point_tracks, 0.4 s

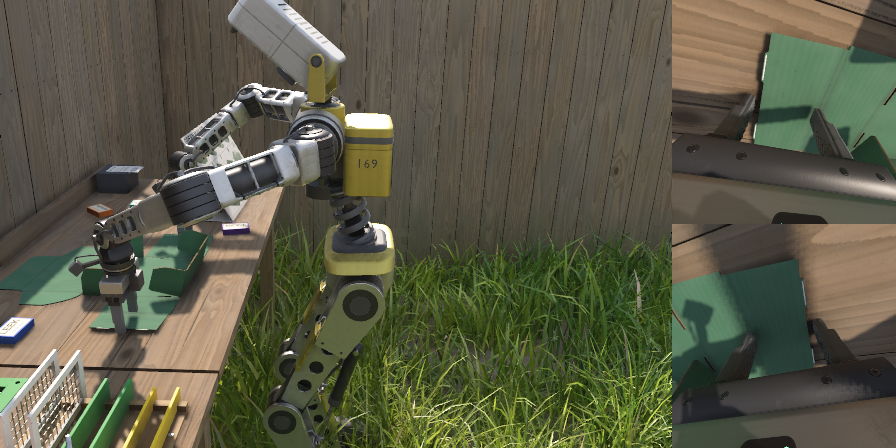R -438 29 1858, -2 97 24, 3 -24 97, 70. L -456 203 1390, -1 90 44, 4 -44 90, 70. Base. Camera 1483, 2 -94 -35
0: (183.2, 192.5, 1.829)
1: (180.5, 237.0, 1.814)
2: (188.6, 229.0, 1.902)
10: (118.0, 268.4, 1.337)
11: (132.4, 304.6, 1.431)
12: (118.6, 328.2, 1.350)
base: (0.000, 0.000, 0.000)

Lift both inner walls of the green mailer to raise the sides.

0: (183.4, 192.6, 1.830)
1: (179.4, 236.5, 1.803)
2: (187.7, 231.4, 1.892)
10: (117.8, 269.1, 1.336)
11: (133.6, 300.3, 1.438)
12: (120.7, 327.0, 1.362)
